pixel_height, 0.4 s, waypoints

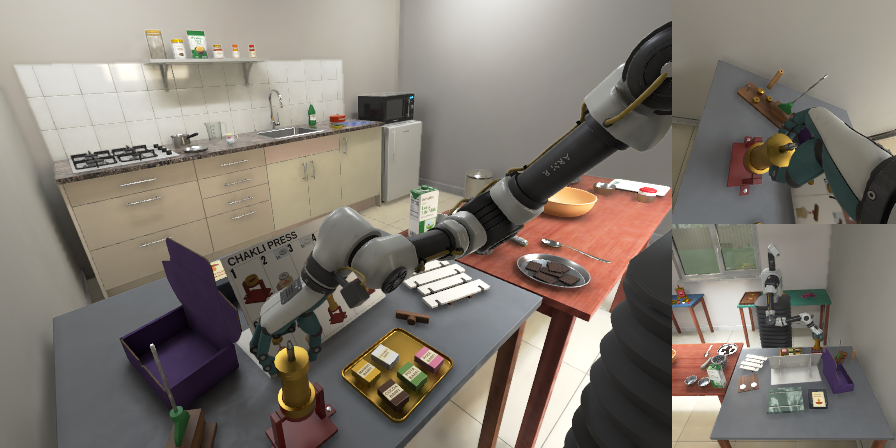R -90 411 390, 0 100 0, -97 0 -22, 48, tips 14 15 124, 24 78 125, 6 78 125, -10 41 59, -21 40 53. Base. Camera 594, -2 41 91, 100 5 0

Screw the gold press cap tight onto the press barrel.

R290358183500607500485t502519497i498488498m500489497r500500499l500500499 B500500500
